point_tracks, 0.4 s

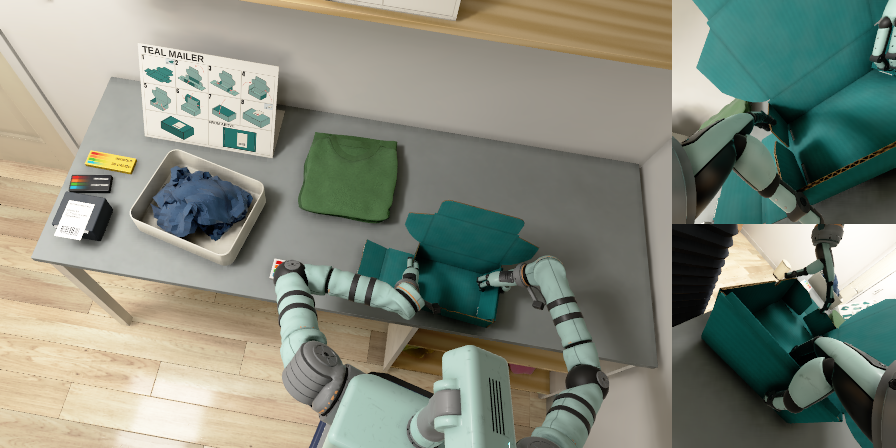R 442 188 1558, -5 43 90, -97 -23 6, 29, tips 12 18 104, 18 59 105, 3 60 105. L 214 173 1521, 12 41 90, -10 91 -40, 81, tips 12 25 95, 18 -105 93, 3 -106 94. Base. Camera 1496, 5 -43 -90
0: (503.1, 274.0, 1.450)
1: (497.6, 290.5, 1.556)
2: (480.8, 286.4, 1.559)
3: (0.012, 0.018, 0.104)
4: (0.018, 0.059, 0.105)
5: (0.003, 0.060, 0.105)
10: (411.5, 270.5, 1.413)
11: (410.6, 302.3, 1.501)
12: (412.1, 268.0, 1.542)
13: (0.012, 0.025, 0.095)
14: (0.018, -0.105, 0.093)
15: (0.003, -0.106, 0.094)
base: (0.000, 0.000, 0.000)

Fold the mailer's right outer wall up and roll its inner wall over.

0: (503.1, 274.0, 1.450)
1: (494.1, 289.7, 1.557)
2: (484.3, 287.3, 1.559)
3: (0.013, 0.027, 0.103)
4: (0.017, 0.056, 0.105)
5: (0.003, 0.057, 0.104)
10: (400.3, 268.7, 1.421)
11: (412.0, 300.5, 1.500)
12: (414.5, 266.3, 1.539)
13: (0.013, 0.031, 0.089)
14: (0.018, -0.111, 0.089)
15: (0.004, -0.110, 0.091)
